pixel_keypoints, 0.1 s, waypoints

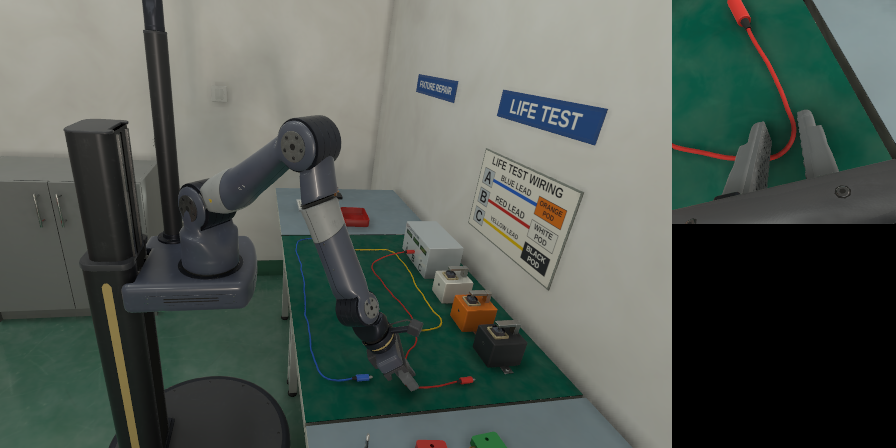R 164 340 860, 54 77 34, 2 40 -92, 25. Base. Camera 665, 8 -91 -40

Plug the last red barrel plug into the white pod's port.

R543662489568702497573732482 B501500500
